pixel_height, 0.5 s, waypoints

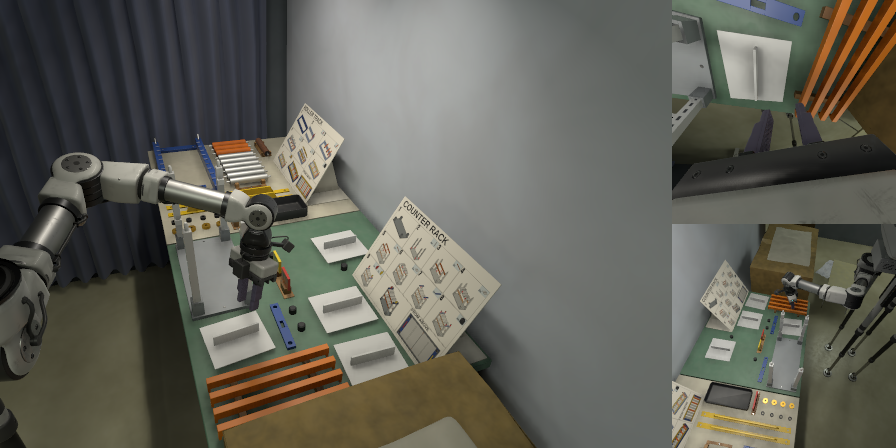R -159 728 774, -13 98 -18, 76 -1 -65, 33. Base. Camera 908, 3 55 84, 100 -6 0

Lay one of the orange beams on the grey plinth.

R274369064515551478500 B500500500
